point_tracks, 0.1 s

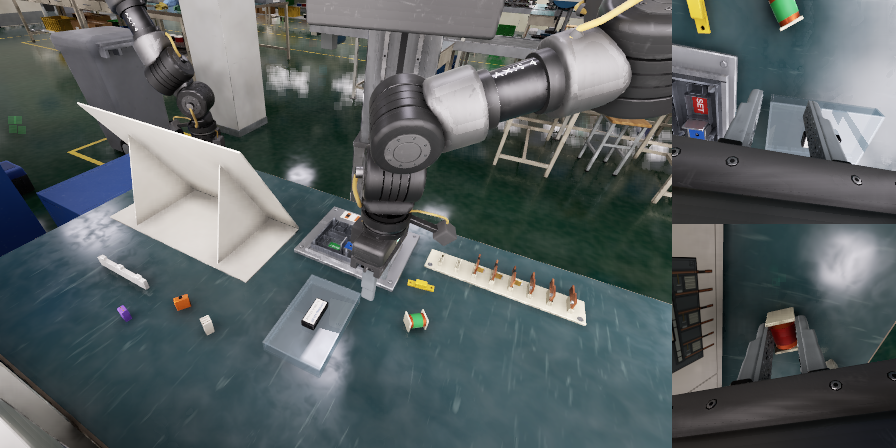R -346 -139 924, -3 78 63, 4 -62 78, 23. L 66 97 549, -3 78 63, -51 53 -68, 43. Base. Camera 502, 3 -78 -62
0: (203.4, 133.6, 0.849)
1: (210.2, 177.9, 0.908)
2: (215.3, 170.1, 0.941)
10: (382.9, 225.7, 0.474)
11: (366.0, 293.5, 0.528)
12: (381.9, 269.1, 0.570)
base: (0.000, 0.000, 0.000)

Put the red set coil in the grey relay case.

0: (203.7, 133.6, 0.850)
1: (210.9, 177.0, 0.912)
2: (215.1, 170.8, 0.939)
10: (395.8, 244.2, 0.442)
11: (383.1, 317.7, 0.492)
12: (385.8, 284.0, 0.543)
